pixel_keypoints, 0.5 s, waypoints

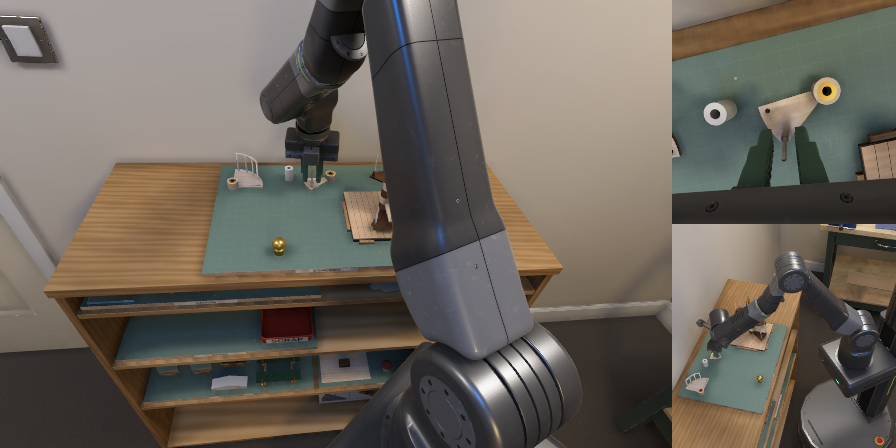R -56 -112 865, -6 59 81, 100 7 3, 20. Base. Camera 1409, 7 -74 -67

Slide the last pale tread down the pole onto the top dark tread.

R476367500471426500480427500 B500500500
